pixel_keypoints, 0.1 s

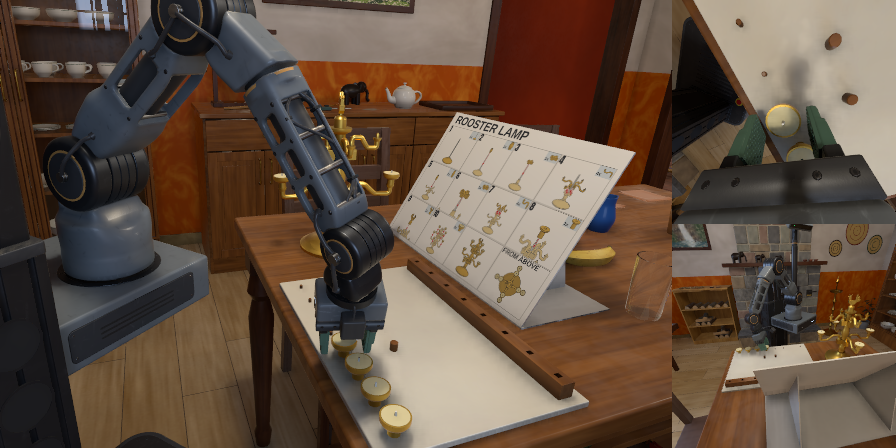R 14 171 714, -7 78 62, 99 0 11, 52. Base. Camera 1211, 4 -94 -35

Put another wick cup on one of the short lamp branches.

R515593506497677509519676503 B500500500
